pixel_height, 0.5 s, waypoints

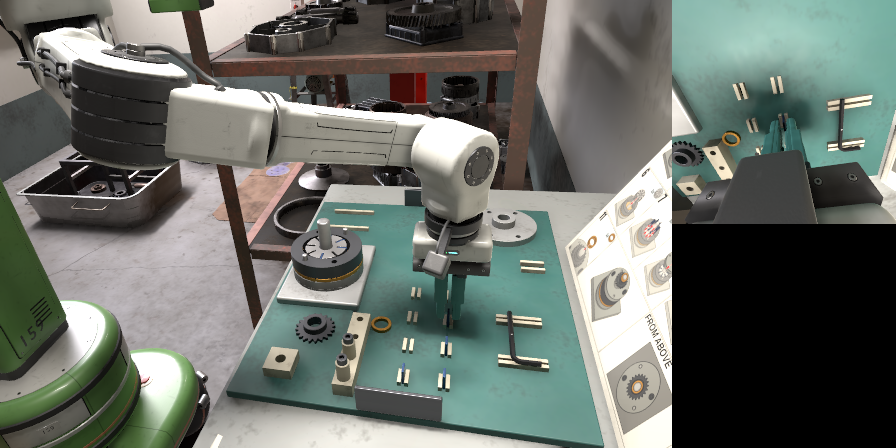R 118 462 523, 0 100 0, 98 0 -22, 9. Base. Camera 507, -4 52 85, 100 8 0

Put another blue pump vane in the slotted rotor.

R448308040500500500491 B500500500
